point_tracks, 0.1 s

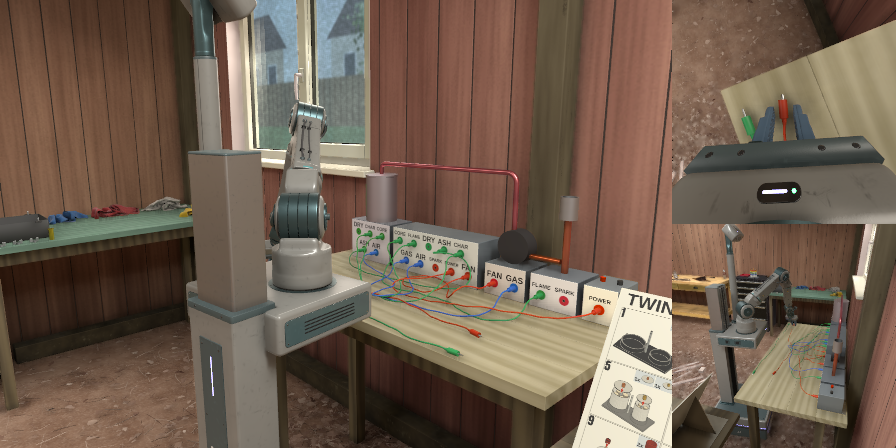R -211 155 1829, -18 76 62, 92 -9 38, 26. Base. Camera 522, -2 -98 -19
0: (278.5, 241.9, 1.754)
1: (268.3, 268.0, 1.820)
2: (281.0, 266.4, 1.838)
base: (0.000, 0.000, 0.000)

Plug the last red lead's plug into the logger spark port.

0: (278.4, 243.3, 1.755)
1: (268.2, 269.4, 1.821)
2: (280.8, 267.7, 1.839)
